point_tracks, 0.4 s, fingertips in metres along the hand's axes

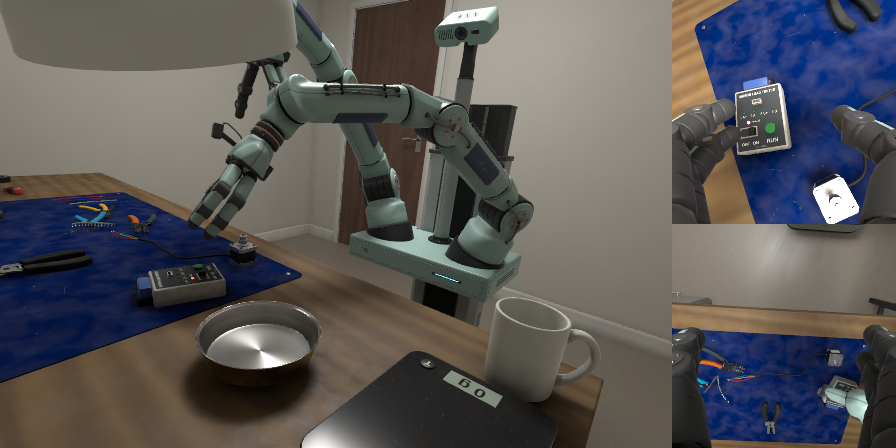R -184 -276 906, -7 96 26, 74 23 -63, 152, tips 0 -92 177, 15 90 178, -15 90 178. L -238 -10 651, -57 80 -19, -45 -11 89, 95, tips 0 59 176, 15 -58 178, -15 -58 179. Camera 291, 7 -96 -26
0: (261.5, 58.9, 0.875)
1: (240.1, 110.1, 0.960)
2: (283.3, 112.6, 0.852)
3 thumb: (0.000, -0.092, 0.177)
4 index: (0.015, 0.090, 0.178)
5 middle: (-0.015, 0.090, 0.178)
10: (242.7, 165.5, 0.674)
11: (197.4, 214.8, 0.702)
12: (205.5, 221.0, 0.600)
13 thumb: (0.000, 0.059, 0.176)
14 index: (0.015, -0.058, 0.178)
15 middle: (-0.015, -0.058, 0.179)

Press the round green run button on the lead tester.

0: (261.3, 58.9, 0.874)
1: (240.0, 110.1, 0.960)
2: (283.2, 112.8, 0.852)
10: (265.1, 147.9, 0.655)
11: (217.6, 199.3, 0.686)
12: (230.0, 203.3, 0.580)
13 thumb: (0.000, 0.062, 0.176)
14 index: (0.015, -0.061, 0.178)
15 middle: (-0.015, -0.061, 0.179)
